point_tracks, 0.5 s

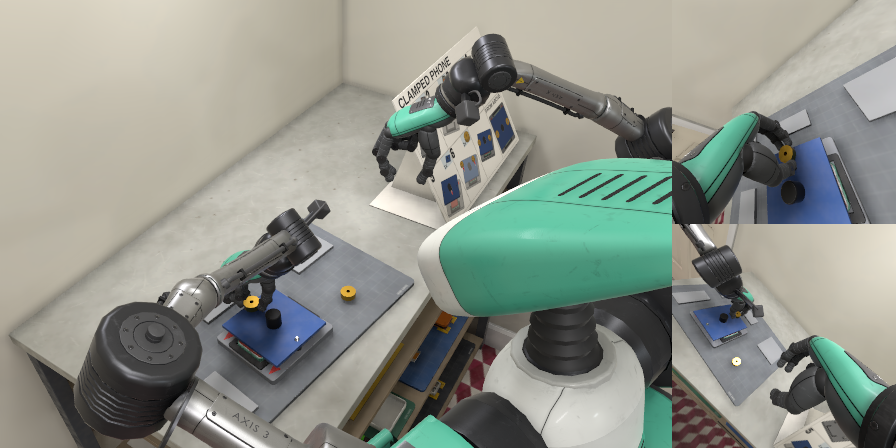R 112 -80 947, 0 77 64, -96 -19 23, 34, tips 15 22 124, 24 71 125, 6 72 125, -10 41 66, -21 39 60. L -140 130 996, 1 78 63, 88 30 -38, 21, tips 16 -29 124, 24 -65 125, 7 -66 126, -10 -40 58, -21 -40 53. Base. Camera 795, -1 -77 -64
0: (410.9, 105.6, 0.870)
1: (421.8, 175.7, 0.940)
2: (388.5, 170.1, 0.953)
3: (0.015, 0.022, 0.124)
4: (0.024, 0.071, 0.125)
5: (0.006, 0.072, 0.125)
6: (-0.010, 0.041, 0.066)
7: (-0.021, 0.039, 0.060)
10: (243.8, 246.7, 0.921)
11: (261.6, 304.6, 0.989)
12: (241.5, 296.1, 1.004)
13: (0.016, -0.029, 0.124)
14: (0.024, -0.065, 0.125)
15: (0.007, -0.066, 0.126)
16: (-0.010, -0.040, 0.058)
17: (-0.021, -0.040, 0.053)
base: (0.000, 0.000, 0.000)

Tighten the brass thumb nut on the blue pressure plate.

0: (410.9, 105.6, 0.869)
1: (421.8, 175.6, 0.940)
2: (388.6, 170.0, 0.953)
10: (242.6, 247.9, 0.919)
11: (250.2, 307.1, 0.985)
12: (250.6, 295.7, 1.005)
13: (0.016, -0.038, 0.121)
14: (0.023, -0.060, 0.124)
15: (0.006, -0.061, 0.124)
16: (-0.011, -0.042, 0.057)
17: (-0.021, -0.041, 0.051)
